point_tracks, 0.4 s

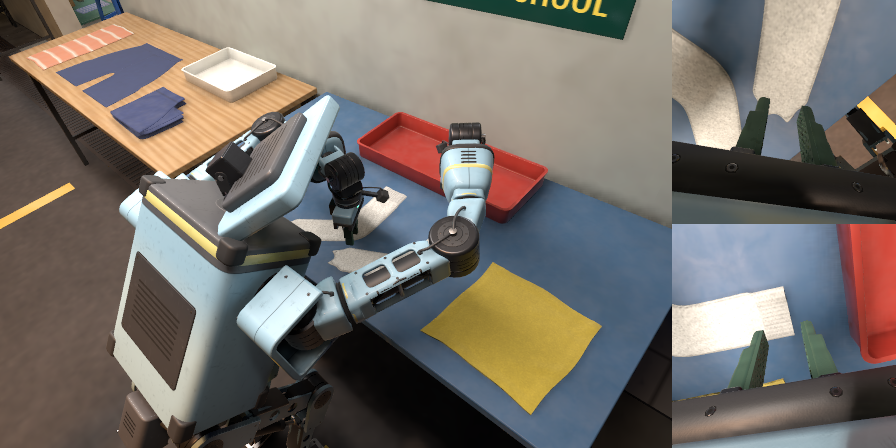R 330 -56 1216, 13 71 69, 76 -52 39, 35. L 41 29 1171, 10 71 70, -29 69 -66, 30. Base. Camera 945, -11 -71 -70
0: (461.3, 166.3, 1.133)
1: (451.6, 207.1, 1.205)
2: (464.9, 196.8, 1.227)
10: (346.8, 199.6, 1.087)
11: (348.1, 241.2, 1.154)
12: (353.4, 227.6, 1.187)
base: (0.000, 0.000, 0.000)

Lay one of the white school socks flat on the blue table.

0: (461.7, 172.7, 1.144)
1: (452.1, 212.9, 1.216)
2: (465.3, 202.6, 1.238)
10: (348.2, 206.8, 1.101)
11: (349.5, 247.5, 1.168)
12: (354.6, 233.9, 1.201)
